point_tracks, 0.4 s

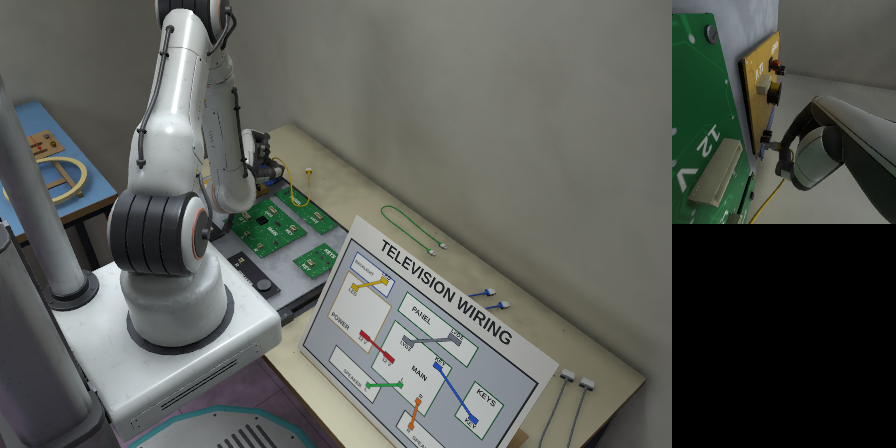R -152 -156 1510, 63 -9 77, -64 -63 44, 0, tips 22 58 154, 27 73 157, 9 64 88, -15 61 79, -32 60 72. Base. Camera 967, 0 -74 -67
0: (239.4, 162.0, 1.417)
1: (277.2, 163.9, 1.506)
2: (272.6, 159.3, 1.515)
3: (0.022, 0.058, 0.154)
4: (0.027, 0.073, 0.157)
5: (0.009, 0.064, 0.088)
6: (-0.015, 0.061, 0.079)
7: (-0.032, 0.060, 0.072)
base: (0.000, 0.000, 0.000)

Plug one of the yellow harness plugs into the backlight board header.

0: (239.5, 163.1, 1.419)
1: (277.4, 164.9, 1.508)
2: (272.7, 160.3, 1.517)
3: (0.026, 0.071, 0.147)
4: (0.030, 0.060, 0.148)
6: (-0.014, 0.061, 0.078)
7: (-0.031, 0.060, 0.072)
